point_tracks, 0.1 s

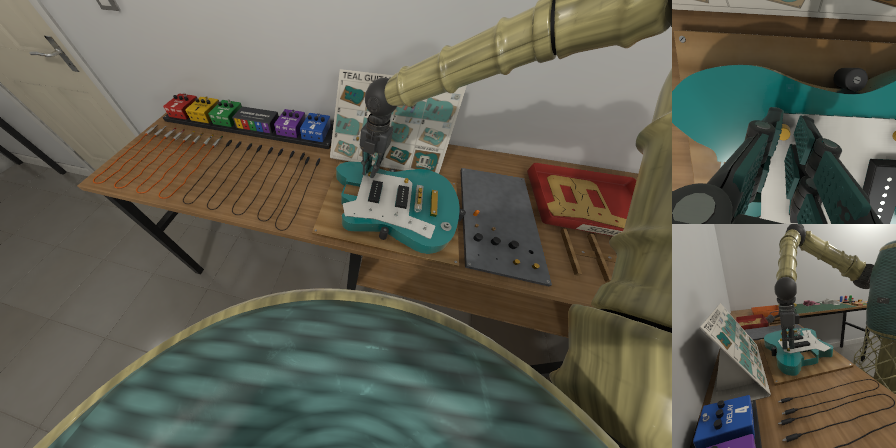R 116 -184 790, 0 57 82, 88 39 -27, 15. Base. Head 7 55. Camera 636, 0 -57 -82
0: (375.2, 135.4, 0.692)
1: (365.4, 165.4, 0.795)
2: (375.1, 168.9, 0.785)
base: (0.000, 0.000, 0.000)
head: (0.119, 0.960)

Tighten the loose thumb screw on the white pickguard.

0: (375.3, 135.7, 0.693)
1: (365.0, 167.2, 0.792)
2: (375.6, 167.5, 0.791)
head: (0.119, 0.959)
